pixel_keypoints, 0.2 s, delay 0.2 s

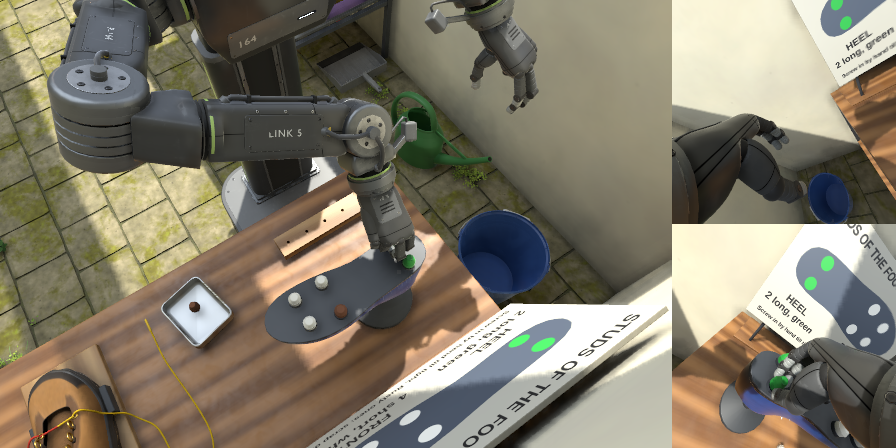R 86 24 730, 3 42 91, 43 81 -39, 9, tips 11 29 103, 20 52 105, 4 49 104, -8 35 48, -18 34 43. L 245 -200 731, 4 45 89, -76 -57 31, 53, tips 13 -7 104, 20 -72 106, 5 -72 105, -8 -34 55, -18 -33 50. Base. Camera 864, -4 -44 -90

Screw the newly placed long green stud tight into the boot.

R563465500558513496554530501t501502499i499499499m500499499r500500500l500500500 L682211501639289500678321502t500500500i500500500m500500500r500499500l500500500 B500500500
